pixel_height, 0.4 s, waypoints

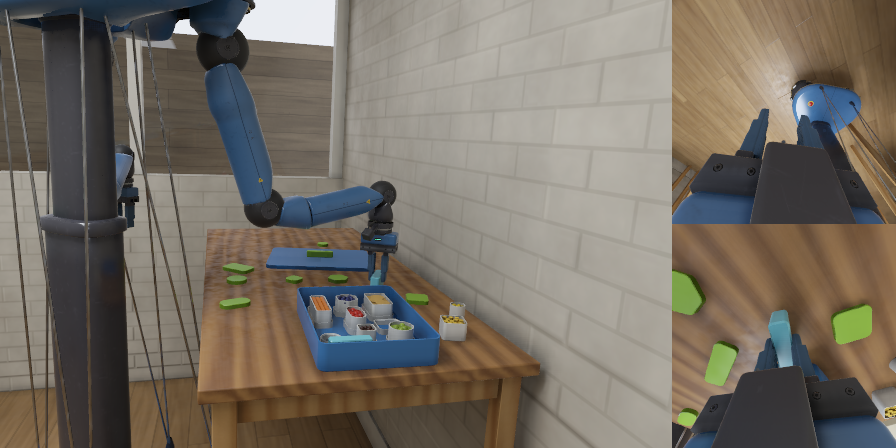R 128 380 1308, 0 100 0, 97 0 -26, 23. L -697 326 1638, 0 100 0, 90 0 -44, 42. Base. Camera 434, 1 18 98, 100 -4 0

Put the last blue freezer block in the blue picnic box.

R380262107500518500477 L123222108 B500500500
